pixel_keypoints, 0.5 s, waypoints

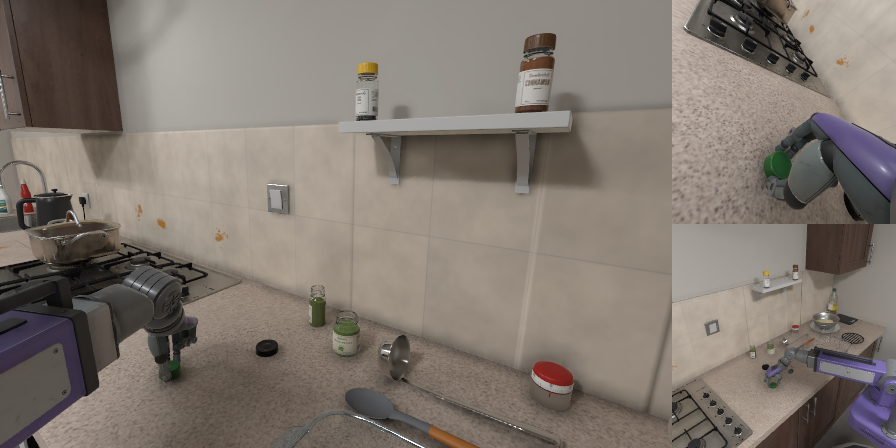R -325 277 650, 0 97 22, -27 -21 94, 32, tips 15 21 122, 24 68 123, 6 68 123, -8 28 68, -16 30 59. Camera 436, 1 -98 -22

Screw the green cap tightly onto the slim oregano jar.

R324584481329679492333664472t502515496i499492498m501493498r500500496l500501499
